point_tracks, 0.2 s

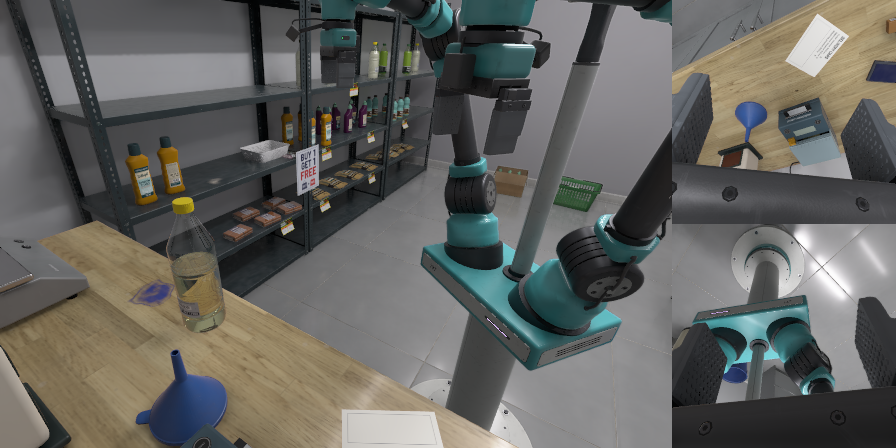R 2 -336 815, -2 89 46, -35 -44 83, 94. L 175 -117 453, -2 89 46, 35 44 -83, 94. Camera 520, 2 -89 -46
0: (337.0, 19.6, 0.760)
1: (344.7, 81.5, 0.768)
2: (327.7, 76.8, 0.862)
10: (491.1, 26.7, 0.398)
11: (502.5, 143.8, 0.406)
12: (443.3, 123.8, 0.500)

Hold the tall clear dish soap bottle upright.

10: (491.1, 26.7, 0.398)
11: (491.4, 140.0, 0.421)
12: (451.1, 126.4, 0.485)
